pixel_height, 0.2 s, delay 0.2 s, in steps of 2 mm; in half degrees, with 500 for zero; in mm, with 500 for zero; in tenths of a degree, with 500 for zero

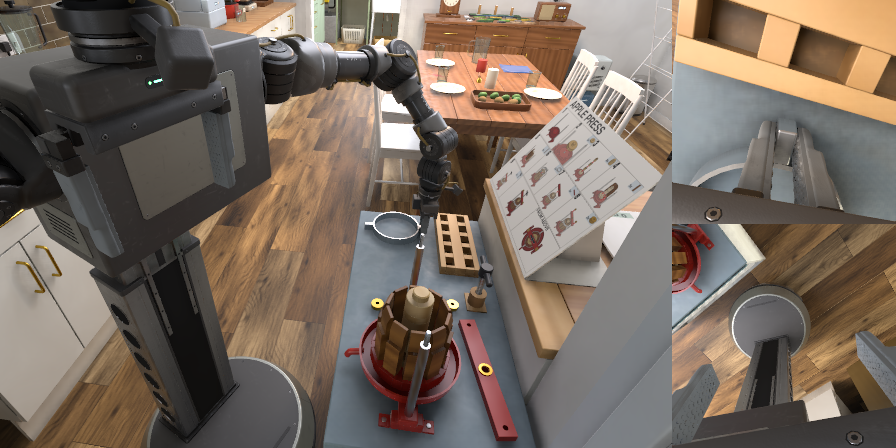R -139 186 279, 0 100 0, -53 0 -85, 110. L 283 726 962, 0 100 0, -8 0 -100, 15. Base. Camera 1502, 1 60 80, 100 -1 0

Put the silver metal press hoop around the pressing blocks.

R171201658 L423225393500500500485 B500500500
